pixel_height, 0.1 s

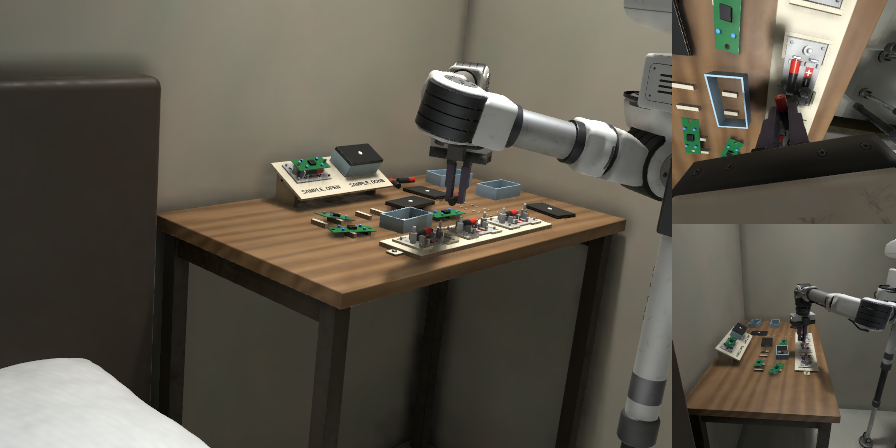R 265 399 1710, 0 100 -1, 93 0 -38, 13. Base. Camera 480, 2 27 96, 100 -9 0

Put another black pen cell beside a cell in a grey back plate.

R475200075500538499487
